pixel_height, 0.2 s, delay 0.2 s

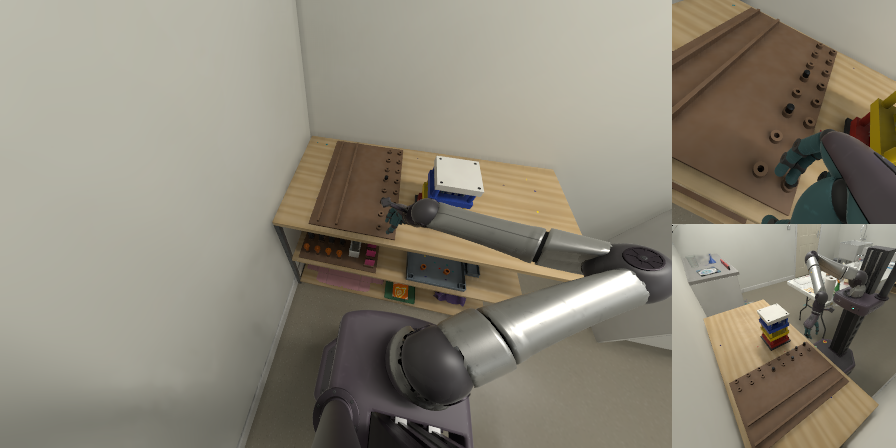R 196 695 450, -27 96 -8, 22 15 96, 39, tips 15 20 124, 23 74 125, 6 74 125, -10 41 66, -22 40 59. Base. Camera 800, 0 83 55, 100 0 0

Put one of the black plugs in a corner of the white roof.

R395218106513493472501t500499499i500500500m500501500r500500500l500500500 B500500500
